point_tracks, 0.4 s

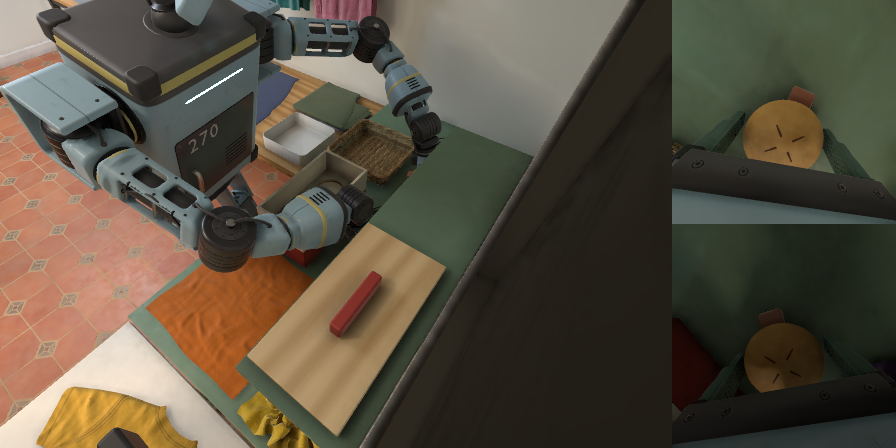R 88 58 965, 22 51 83, 45 70 -55, 105. L 306 -148 1138, 21 65 73, -22 76 -62, 104. Base. Camera 817, 1 -63 -78
0: (359.0, 221.5, 0.865)
1: (355.1, 227.7, 0.999)
2: (377.1, 259.6, 0.931)
10: (424.9, 150.5, 1.051)
11: (424.5, 192.1, 1.100)
12: (426.4, 167.3, 1.176)
base: (0.000, 0.000, 0.000)

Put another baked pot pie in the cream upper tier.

0: (359.0, 221.6, 0.865)
1: (355.5, 228.3, 0.998)
2: (376.7, 259.1, 0.932)
10: (424.8, 150.5, 1.051)
11: (424.6, 191.6, 1.101)
12: (426.3, 167.7, 1.175)
